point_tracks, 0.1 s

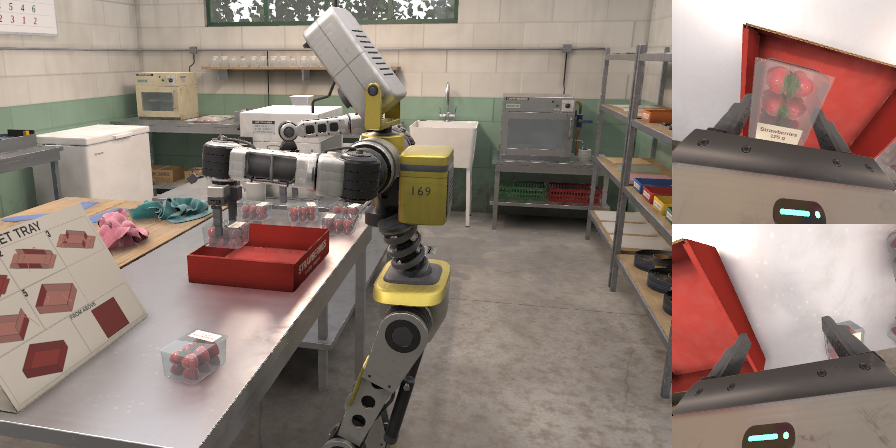R -151 -93 2014, 0 97 26, 27 -25 93, 100. L -298 7 1679, 0 97 26, 25 -25 94, 81. Base. Camera 586, 0 -97 -26
0: (287.7, 157.7, 1.983)
1: (282.1, 198.3, 1.958)
2: (294.5, 190.7, 2.070)
10: (222.9, 182.1, 1.648)
11: (232.5, 221.1, 1.726)
12: (217.1, 230.6, 1.632)
base: (0.000, 0.000, 0.000)

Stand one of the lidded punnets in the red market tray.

0: (287.7, 157.7, 1.983)
1: (282.1, 198.3, 1.958)
2: (294.5, 190.7, 2.069)
10: (222.1, 193.3, 1.655)
11: (231.6, 231.8, 1.732)
12: (216.5, 241.5, 1.640)
